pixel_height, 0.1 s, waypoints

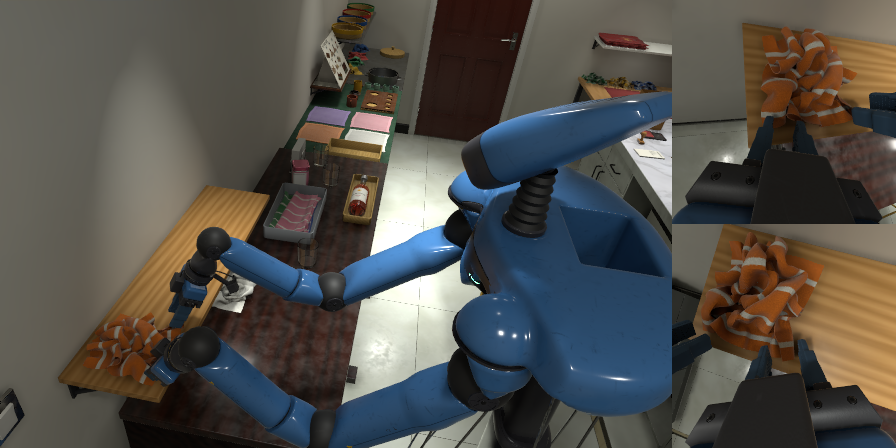R -316 902 872, -43 89 -14, -30 0 95, 39. L -321 915 729, -54 75 38, 42 -14 89, 30. Base. Camera 1247, 4 57 82, 100 -7 0

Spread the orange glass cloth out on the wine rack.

R173321322500502501497 L153367320499499500497 B500500500
